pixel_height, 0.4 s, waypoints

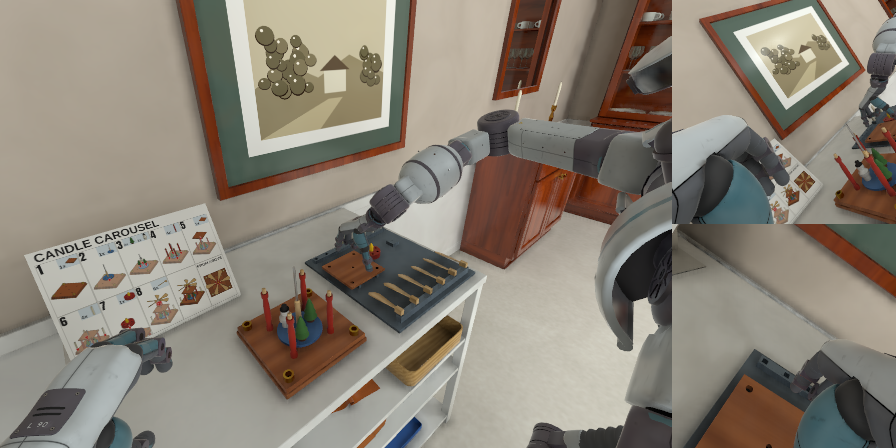R 43 588 874, -1 100 1, -65 -2 76, 89, tips 23 -16 151, 22 131 152, 8 55 95. L -234 369 243, -7 86 51, 9 51 -85, 62, tips 22 -17 153, 30 -99 154, 6 -99 154. Camera 664, -1 47 88, 100 2 0

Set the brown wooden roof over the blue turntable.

R352255076500500500530t497472480i508527480m498599539 L148400295500500500501t500500500i500500500m500500500
